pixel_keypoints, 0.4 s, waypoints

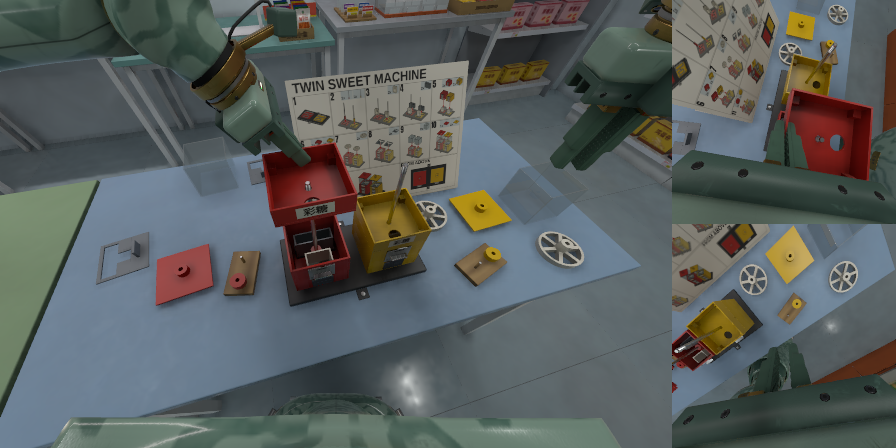R 290 -82 298, 0 59 81, 99 11 -8, 14. L -54 -104 370, 49 40 77, 26 78 -57, 2. Base. Head 0 54. Camera 497, 0 -59 -81

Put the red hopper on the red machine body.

R848223500 L419371688470449647467439637 B500500500
